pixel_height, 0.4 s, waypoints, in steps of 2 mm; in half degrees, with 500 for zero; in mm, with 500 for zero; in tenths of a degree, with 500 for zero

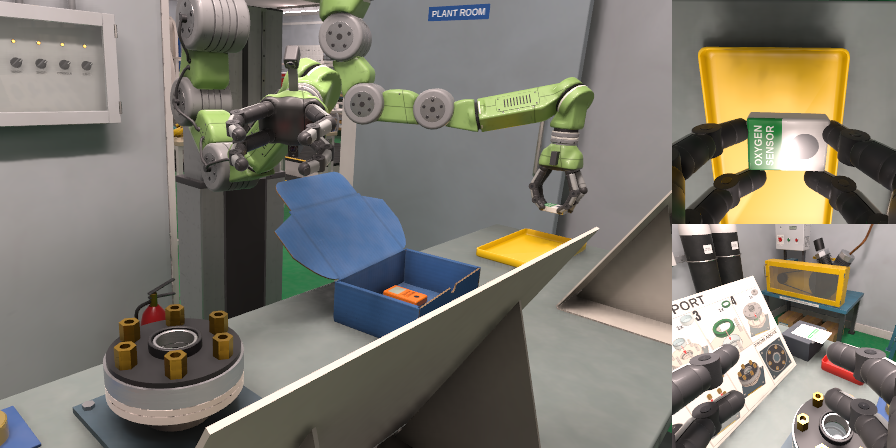R -68 87 611, -13 25 -96, -99 0 13, 60, tips 19 -38 147, 18 37 147, -18 37 146, -18 -38 146. L 538 279 1237, 0 100 0, 72 0 -70, 47, tips 18 32 146, 18 -31 146, -18 -20 145, -18 23 146. Base. Camera 1269, 1 27 96, 100 -5 0

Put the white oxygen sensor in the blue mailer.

R272149591500500500501t500500500i500500500m500500500r500500500 L537209498500532500485t500491498i500514496m500501499r500499499 B500500500
